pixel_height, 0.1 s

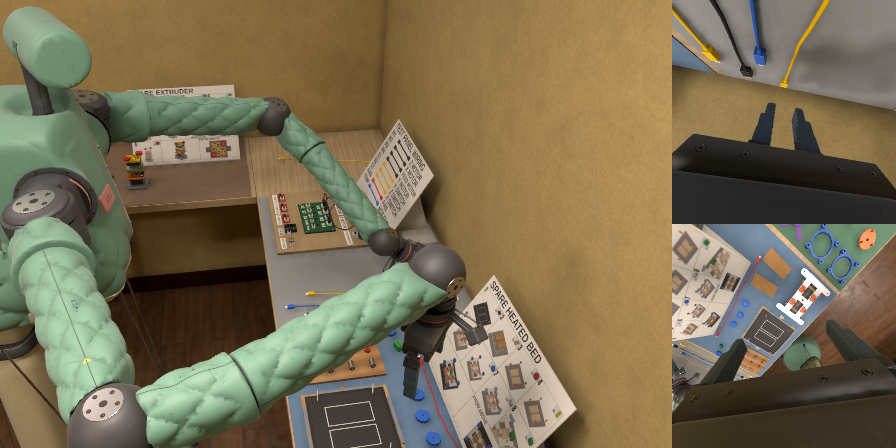R 165 813 756, 0 100 0, -49 0 -87, 110. L 325 1181 1489, 81 57 9, -11 0 99, 25. Base. Camera 1246, 1 56 83, 100 -2 0

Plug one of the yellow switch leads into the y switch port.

R423366434 L443274047500499500500 B500500500
